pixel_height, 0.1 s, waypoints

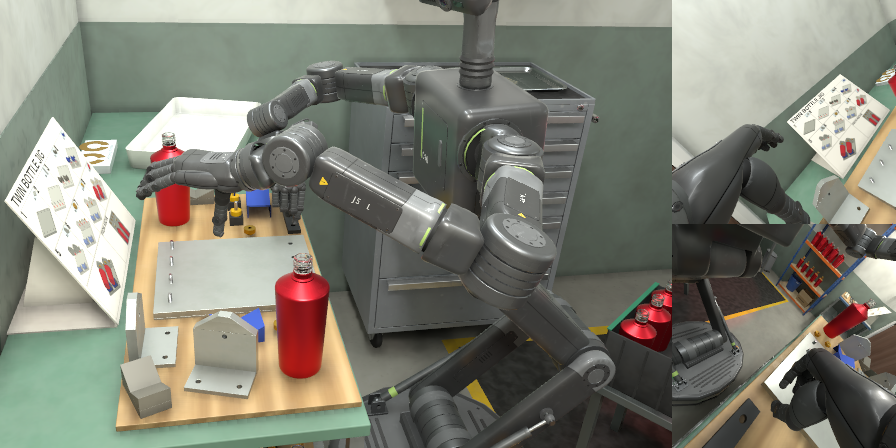R -68 690 1358, 0 100 -1, 47 -1 -88, 9, tips 15 30 124, 15 64 126, 6 43 74, -10 40 66, -21 39 60. L -203 454 903, -41 89 21, 86 46 -24, 96, tips 15 12 123, 21 -106 124, 4 -106 125, -13 -107 122, -28 -104 102. Base. Camera 762, 2 46 89, 100 -5 0

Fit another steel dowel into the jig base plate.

R288200073500487500501i500501499m500500500r500500500l500500500 L185207308501499500500 B500500500
